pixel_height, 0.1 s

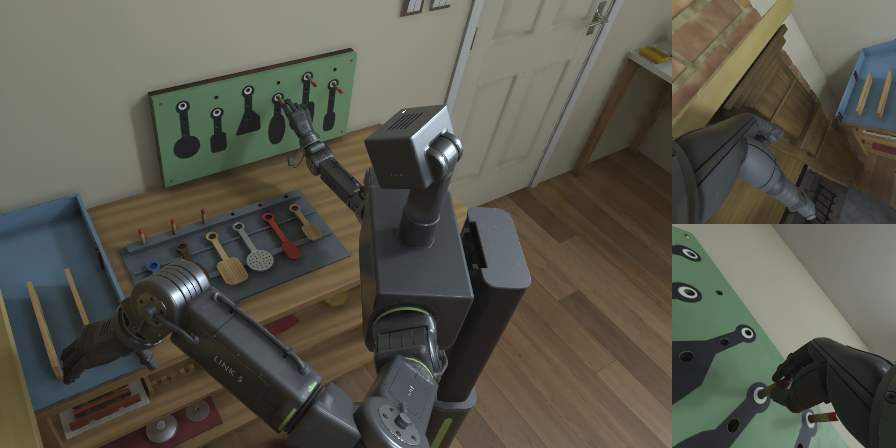R -52 1023 1478, -49 -2 87, -22 -96 -15, 6, tips 13 29 104, 20 46 105, 4 48 105, -9 36 47, -18 35 42. L -231 730 417, 0 100 0, 100 0 2, 81, tips 13 10 103, 18 -89 104, 3 -90 105, -11 -90 102, -24 -88 86. Base. Camera 1276, 7 71 70, 99 -10 0

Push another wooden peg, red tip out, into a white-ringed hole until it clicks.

R285108250500500500503t500498500i500502500m500502500r500500500l500500500 L114362547 B500500500
